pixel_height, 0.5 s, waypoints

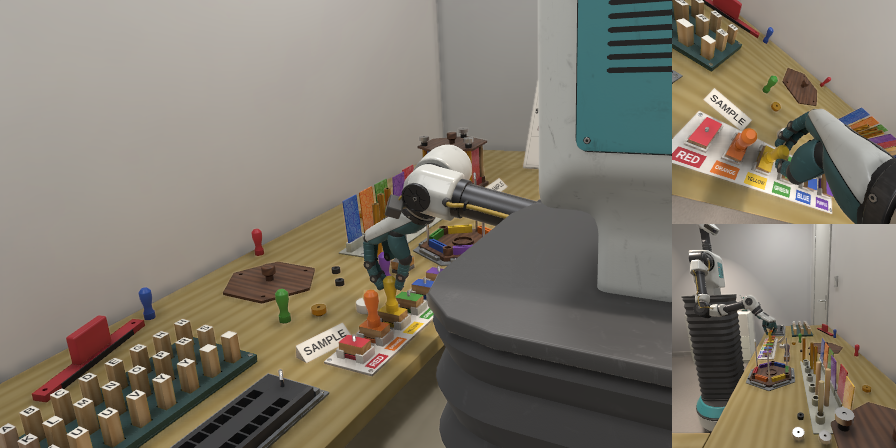R 43 462 1054, -1 100 0, -76 -1 65, 14, tips 10 31 123, 24 59 125, 5 60 125, -10 43 56, -22 42 51. Base. Camera 546, -3 32 95, 99 10 0

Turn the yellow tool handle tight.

R389281082499500499522t503487500i501517500m500515500r500498504l500500503 B500500500
